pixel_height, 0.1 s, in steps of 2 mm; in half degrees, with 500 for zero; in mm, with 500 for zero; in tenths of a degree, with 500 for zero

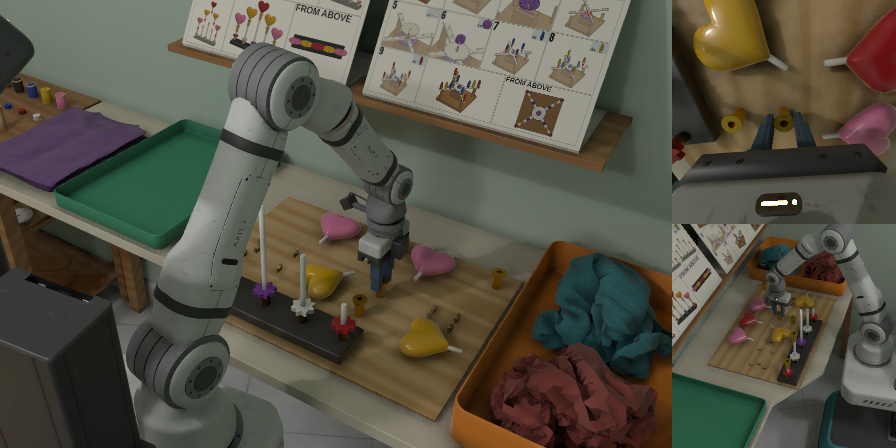R 107 859 1050, 0 100 0, 56 0 83, 27. Base. Camera 1685, 1 57 82, 100 -2 0

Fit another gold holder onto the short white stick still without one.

R380277416500500500474
